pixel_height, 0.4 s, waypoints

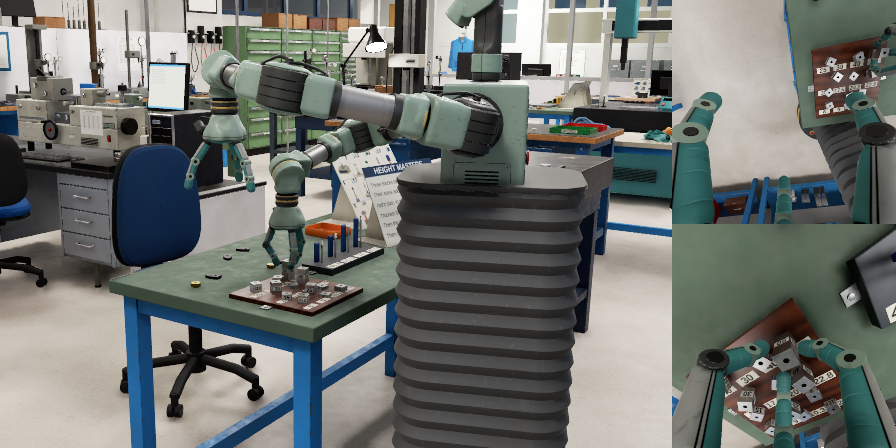R -123 533 1960, 0 100 0, 99 0 -15, 39, tips 0 -27 147, 24 13 146, -24 13 146. L -240 280 1691, 0 100 0, 22 0 97, 142, tips 0 82 147, 71 -41 147, -71 -41 147. Base. Camera 582, 0 22 98, 100 -1 0

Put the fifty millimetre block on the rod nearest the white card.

R286261046500500500491t500505500i496498500m504498500 L225181302500500500500 B500500500
